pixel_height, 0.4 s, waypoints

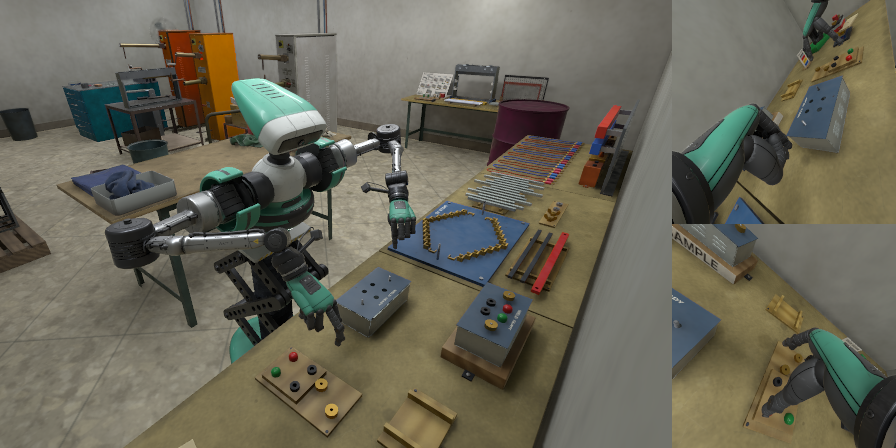R -41 603 623, -1 100 0, 76 1 -65, 96, tips 15 -11 123, 23 102 126, 7 105 126, -10 40 66, -21 39 60. L 175 591 950, 0 94 -35, 2 35 94, 0, tips 21 -44 80, 17 -48 125, 6 -44 75, -10 -40 66, -22 -39 60. Base. Camera 721, -1 48 88, 100 1 0

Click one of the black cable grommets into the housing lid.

R296356103502484503473t500514501i500484500m500480500l500500499 L395244129t501499500i500500501m500500500r500500500l500500500 B500500500
